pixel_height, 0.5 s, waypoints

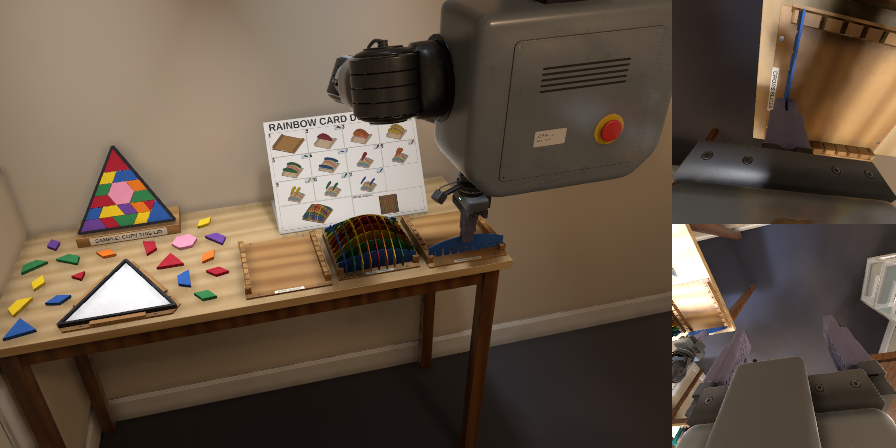R 630 429 1427, 0 100 0, 97 0 23, 94. L 286 782 1180, 0 100 0, -22 0 98, 2. Base. Camera 840, -2 53 85, 100 4 0

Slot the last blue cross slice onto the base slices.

R598055411 L455211122500531501499 B500500500
